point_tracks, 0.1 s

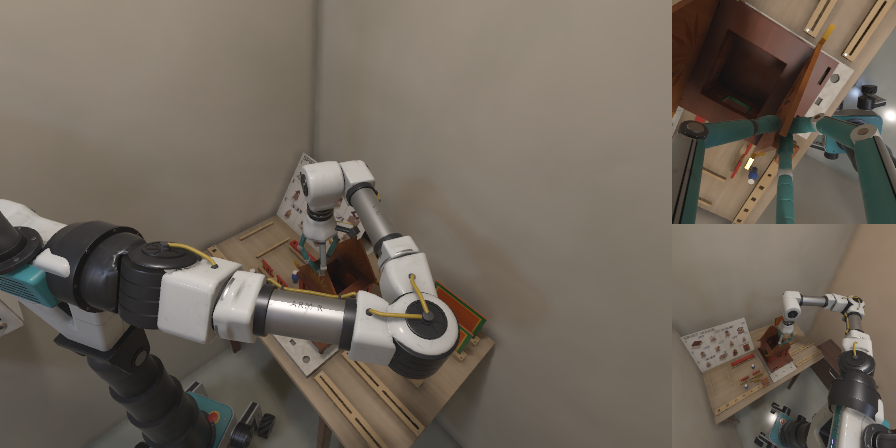R -44 117 915, -5 70 71, -74 46 -49, 2, tips 0 -10 199, 5 4 198, -4 4 199. Base. Camera 1037, 7 -72 -69
0: (319.0, 236.8, 0.829)
1: (321.5, 264.9, 0.920)
2: (315.3, 269.1, 0.909)
3: (0.000, -0.010, 0.199)
4: (0.005, 0.004, 0.198)
5: (-0.004, 0.004, 0.199)
base: (0.000, 0.000, 0.000)

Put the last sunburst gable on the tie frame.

0: (319.1, 237.1, 0.830)
1: (321.4, 265.3, 0.920)
2: (315.7, 269.2, 0.910)
3: (0.000, -0.008, 0.197)
4: (0.004, 0.002, 0.196)
5: (-0.003, 0.002, 0.196)
